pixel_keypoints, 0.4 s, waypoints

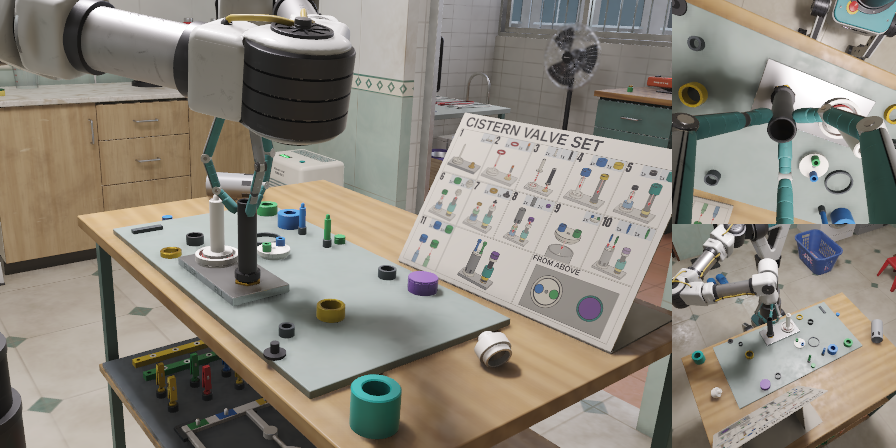R -137 -27 1001, -3 95 31, -46 -29 84, 24, tips 0 -20 198, 14 8 199, -16 11 199. Base. Camera 1240, 3 -95 -31

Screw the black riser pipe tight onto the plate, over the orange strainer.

R409355500426474514395469486t500497500i503502500m498501499 B500500500
